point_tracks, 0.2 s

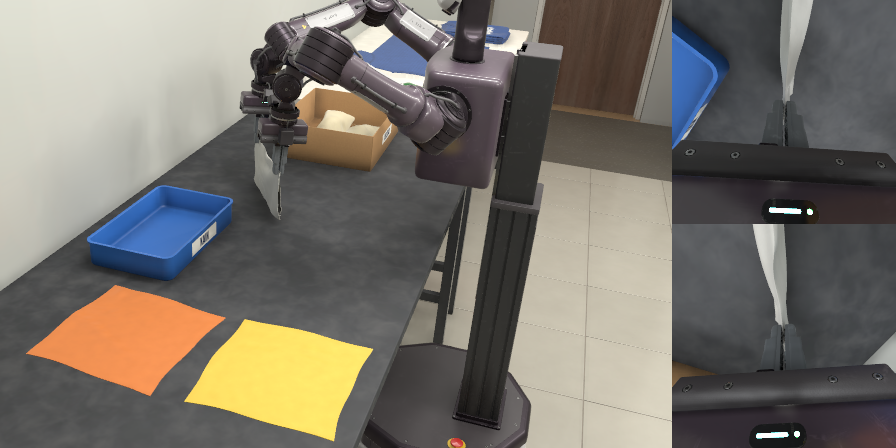R -204 -229 1985, -14 89 43, -95 1 -33, 2. L -140 -134 1806, -14 89 43, 94 -1 33, 2. Base. Camera 845, 6 -89 -45
0: (262.6, 93.4, 1.934)
1: (262.4, 137.1, 1.989)
2: (254.2, 136.9, 1.981)
10: (282.7, 120.6, 1.755)
11: (281.7, 167.8, 1.810)
12: (272.8, 167.7, 1.802)
base: (0.000, 0.000, 0.000)

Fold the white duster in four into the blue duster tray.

0: (263.6, 94.2, 1.936)
1: (262.7, 137.9, 1.990)
2: (255.4, 137.7, 1.983)
10: (283.5, 121.6, 1.756)
11: (282.0, 168.7, 1.811)
12: (274.0, 168.6, 1.804)
